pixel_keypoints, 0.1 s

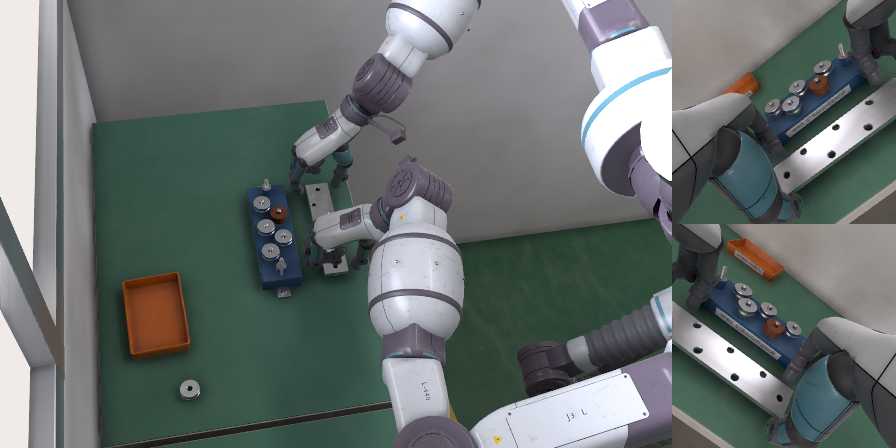R -36 -77 1600, -7 61 79, -95 20 -25, 34, tips 21 21 153, 21 96 155, 8 55 91. L -1 70 1491, -8 60 79, 99 -1 10, 34, tips 21 -21 153, 22 -95 155, 9 -55 91. Camera 1265, 6 -60 -80

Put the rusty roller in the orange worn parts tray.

R485359483496419485466428484t500500500i500501500m500500502 L506477480513538481487539481t500500500i500500500m500501501
